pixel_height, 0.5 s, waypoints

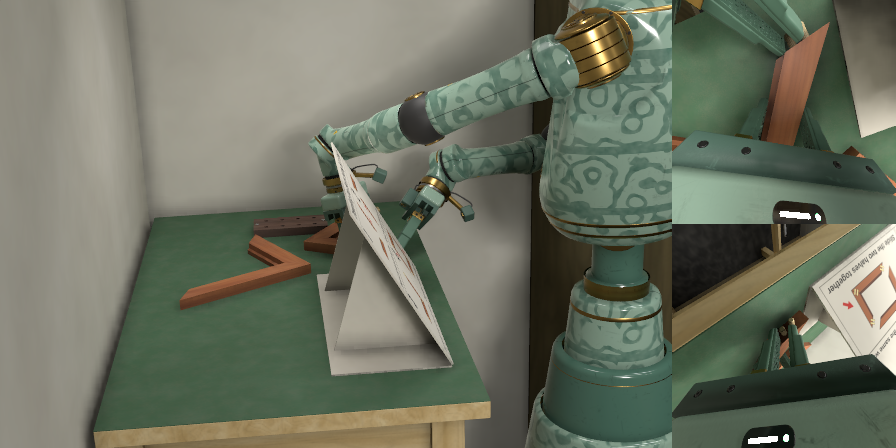R 92 739 1967, -55 60 -58, 22 -57 -80, 13. L 10 745 1990, 22 97 -13, -50 0 -87, 44. Base. Camera 765, -2 33 94, 100 5 0

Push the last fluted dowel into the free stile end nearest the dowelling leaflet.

R406230047501500500500 L358245019500500501490 B500500500
